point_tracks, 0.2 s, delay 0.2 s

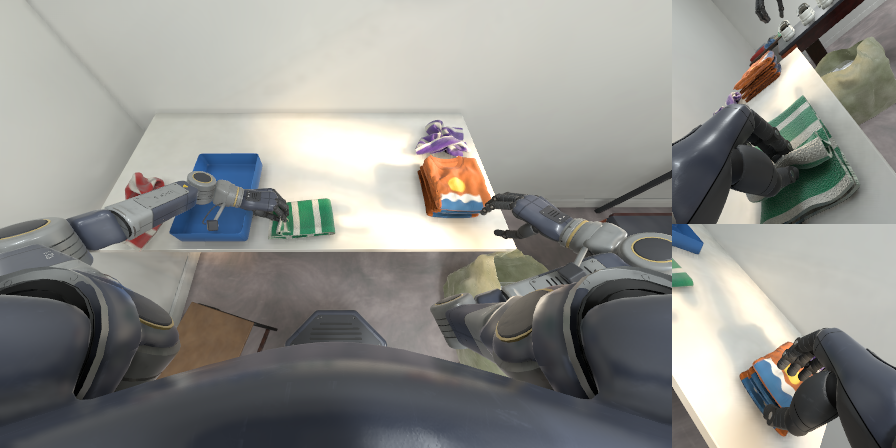R 391 -6 557, -19 15 97, -46 -89 5, 44, tips 15 17 124, 21 76 126, 4 77 126, -13 77 122, -27 79 109. L -175 -19 721, 37 42 83, -93 21 31, 5, tips 15 -34 125, 21 -54 127, 3 -53 127, -13 -48 122, -28 -49 110. Base. Head 0 62. Camera 667, 0 -47 -88
0: (545.6, 210.6, 0.440)
1: (498.9, 232.0, 0.555)
2: (486.1, 209.1, 0.558)
3: (0.015, 0.017, 0.124)
4: (0.021, 0.076, 0.126)
5: (0.004, 0.077, 0.126)
6: (-0.013, 0.077, 0.122)
7: (-0.027, 0.079, 0.109)
10: (255.8, 198.0, 0.621)
11: (277.4, 218.0, 0.724)
12: (283.8, 216.3, 0.717)
13: (0.015, -0.034, 0.125)
14: (0.021, -0.054, 0.127)
15: (0.003, -0.053, 0.127)
16: (-0.013, -0.048, 0.122)
17: (-0.028, -0.049, 0.110)
base: (0.000, 0.000, 0.000)
head: (-0.001, 1.081)

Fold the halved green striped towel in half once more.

0: (545.7, 210.6, 0.440)
1: (499.0, 232.0, 0.555)
2: (486.1, 209.0, 0.558)
5: (0.004, 0.076, 0.125)
6: (-0.012, 0.076, 0.122)
7: (-0.027, 0.078, 0.109)
10: (256.1, 197.7, 0.621)
11: (278.2, 217.5, 0.724)
12: (283.5, 216.2, 0.718)
13: (0.016, -0.038, 0.123)
14: (0.021, -0.057, 0.127)
15: (0.004, -0.060, 0.126)
16: (-0.013, -0.056, 0.122)
17: (-0.030, -0.059, 0.111)
